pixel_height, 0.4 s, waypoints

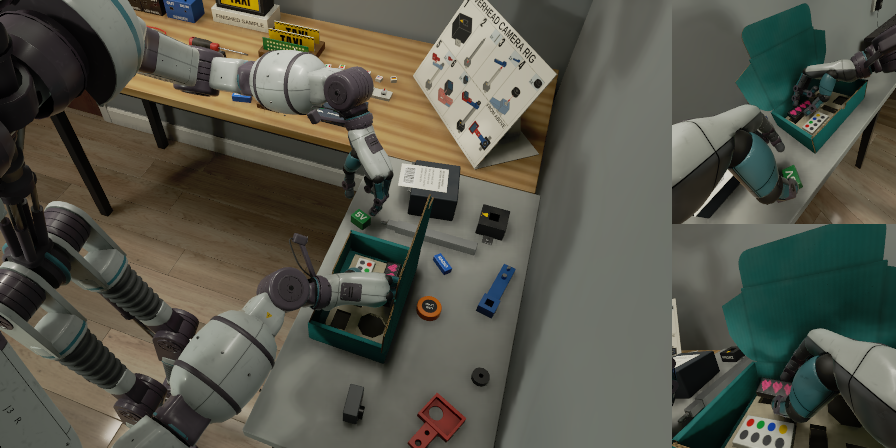R 111 963 625, 47 70 54, 88 -29 -39, 16, tips 22 32 153, 23 80 155, 9 55 83. L 61 923 818, -16 98 -15, -71 -1 71, 33, tips 21 -22 153, 22 -95 155, 8 -54 93. Base. Camera 1008, 0 78 63, 100 0 0

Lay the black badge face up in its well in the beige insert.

R385282042500500500485t501505499i501495499m500500500 L361199085500500500501t500500500i500500500m500500500
